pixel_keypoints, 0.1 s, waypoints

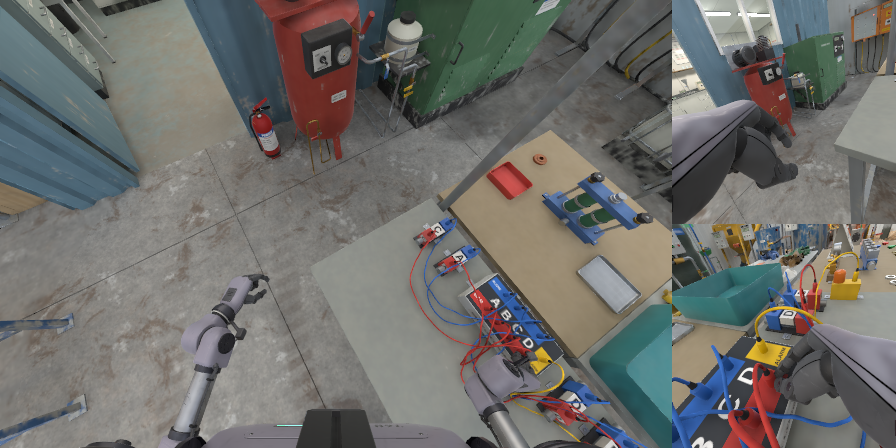R 579 420 717, 48 -18 86, 59 79 -16, 0, tips 15 41 123, 21 53 126, 5 43 70, -11 41 62, -27 38 56. L -240 205 755, 40 10 91, -6 99 -9, 12, tips 15 -27 125, 22 -65 125, 5 -44 74, -11 -40 66, -27 -38 60. Base. Head 0 69. Camera 893, 0 -36 -93

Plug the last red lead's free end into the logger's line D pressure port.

R693739503680688503686700501t501503499i499492497m500500500r500500500l500500501 L398598503427597502428582502t500500500i500501500m500500500r500500500l500500500 B500500500 E499499
